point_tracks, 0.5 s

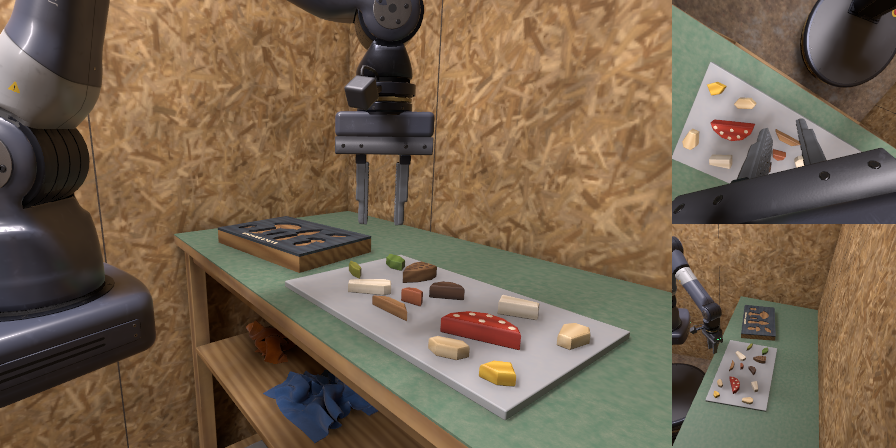R 55 -12 517, -1 98 21, -100 -3 9, 32. Camera 286, 0 -98 -22
0: (383.4, 112.1, 0.492)
1: (401.5, 213.5, 0.515)
2: (358.9, 212.3, 0.520)

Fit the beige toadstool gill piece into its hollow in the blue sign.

0: (397.1, 183.0, 0.588)
1: (408.1, 262.5, 0.627)
2: (379.6, 267.8, 0.601)
